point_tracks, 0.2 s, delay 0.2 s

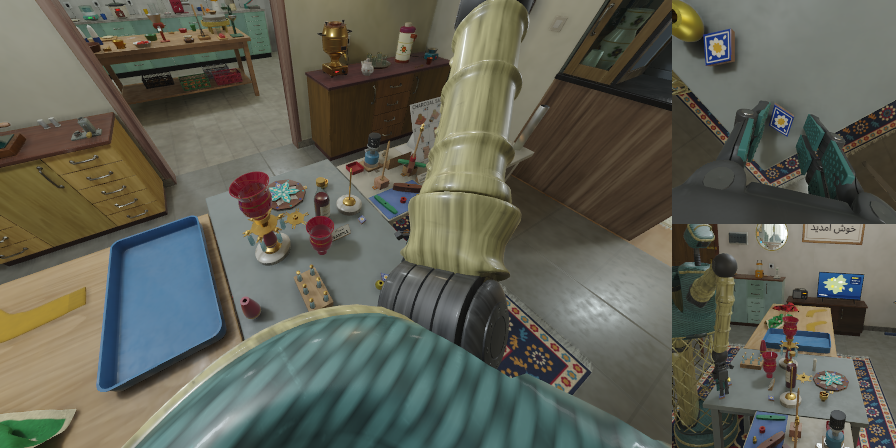R 295 125 894, -1 65 76, 35 -71 61, 47. Base. Head -48 49. Camera 816, 0 -65 -76
0: (417.4, 236.3, 0.803)
1: (407.6, 261.3, 0.874)
2: (410.1, 247.9, 0.915)
base: (0.000, 0.000, 0.000)
head: (-0.832, 0.863)

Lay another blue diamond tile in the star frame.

0: (417.9, 238.9, 0.809)
1: (408.3, 263.5, 0.880)
2: (410.7, 250.1, 0.921)
